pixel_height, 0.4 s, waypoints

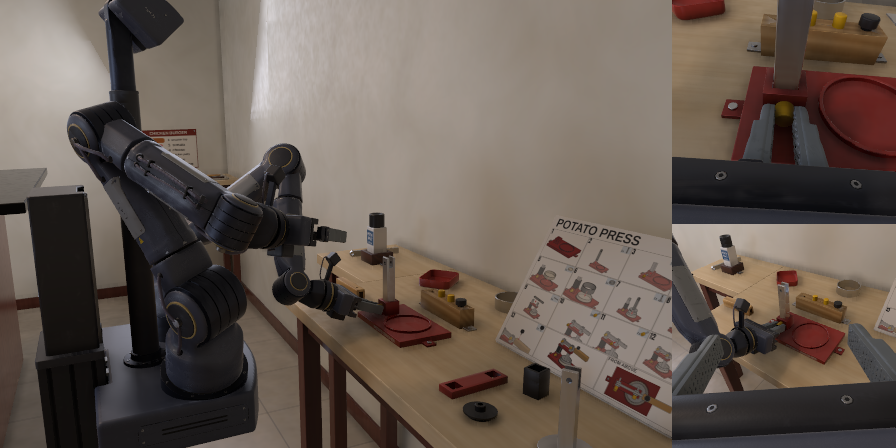R -48 225 1031, 48 27 84, 87 -3 -49, 110. L 85 468 1317, 86 36 36, 39 0 -92, 15. Base. Camera 500, 0 20 98, 100 2 0

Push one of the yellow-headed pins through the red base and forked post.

R311234275 L375307032500500500516 B500500500
